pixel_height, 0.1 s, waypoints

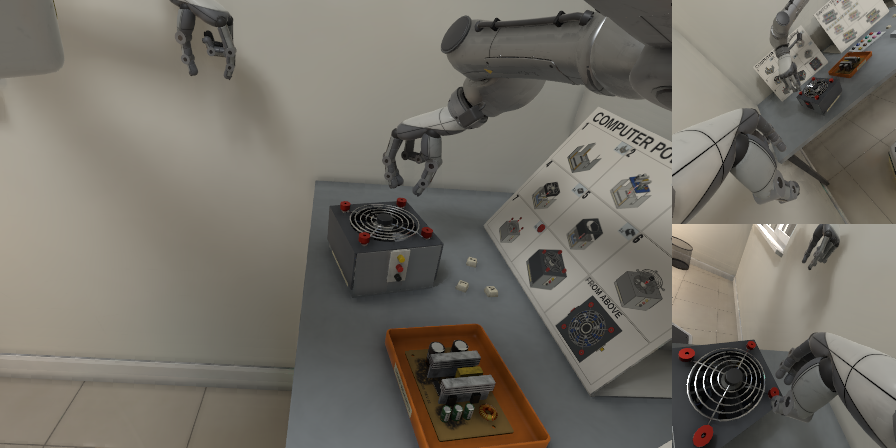R 143 299 667, -3 100 4, -77 -5 63, 25, tips 15 30 134, 25 71 136, 7 71 135, -11 43 72. L -225 166 831, 0 100 0, -100 0 9, 31, tips 13 -18 134, 16 -84 136, 7 -47 80, -11 -43 71. Base. Camera 438, 3 50 86, 100 -7 0

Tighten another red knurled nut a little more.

R405180139499486500501t500500500i500501500m500500500r500500500 L209069272500500500499t500500500i500500500m500500500r500500499 B501500500
